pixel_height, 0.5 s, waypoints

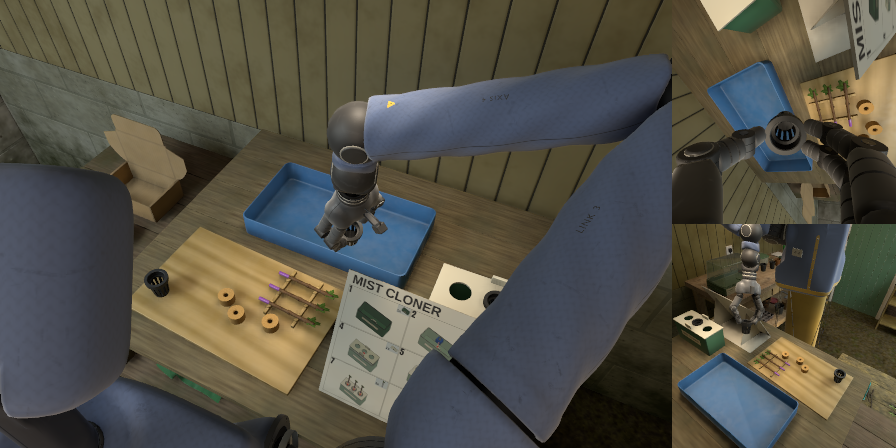R 23 784 716, 0 93 38, -79 23 -57, 47, tips 0 -35 176, 15 34 178, -15 35 178. Base. Camera 1068, -1 74 68, 100 1 0

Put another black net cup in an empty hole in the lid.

R441244276489507494485t500510498i500493498m500491498 B500500500
